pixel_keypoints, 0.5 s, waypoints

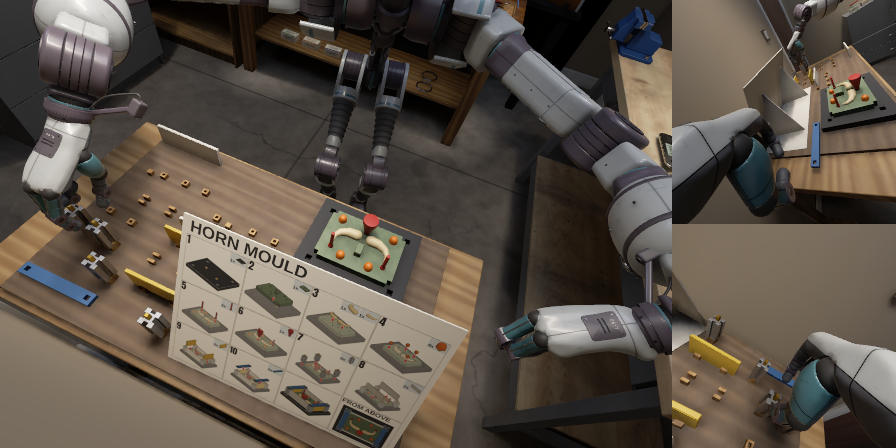R -455 -24 622, -15 60 79, -40 69 -60, 23, tips 22 28 153, 22 89 155, 9 54 92. L 299 201 564, -26 54 80, 96 6 27, 8, tips 24 -38 133, 26 -79 135, 9 -54 93. Base. Camera 1494, 13 -55 -82

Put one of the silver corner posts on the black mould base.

R233435567270488556252510558t500500500i500500500m500500500 L737646500t500501500i500500500m500500500 B500500500
